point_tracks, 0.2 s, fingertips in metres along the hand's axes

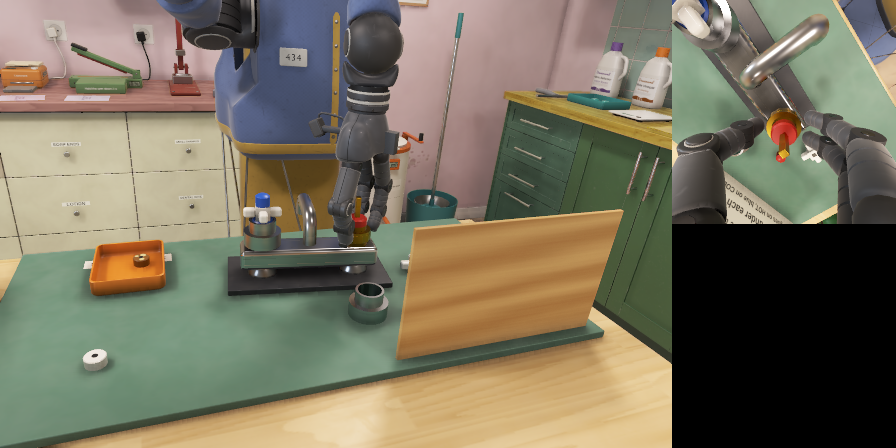R 31 1 759, -7 91 41, 44 -35 83, 52, tips 0 -38 176, 15 36 178, -15 36 178. Base. Camera 410, 6 -91 -41
0: (362.3, 148.1, 0.709)
1: (345.5, 231.7, 0.729)
2: (364.1, 215.7, 0.788)
3 thumb: (0.000, -0.038, 0.176)
4 index: (0.015, 0.036, 0.178)
5 middle: (-0.015, 0.036, 0.178)
base: (0.000, 0.000, 0.000)

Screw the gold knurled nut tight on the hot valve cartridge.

0: (362.4, 147.6, 0.709)
1: (355.7, 232.8, 0.726)
2: (354.9, 213.7, 0.791)
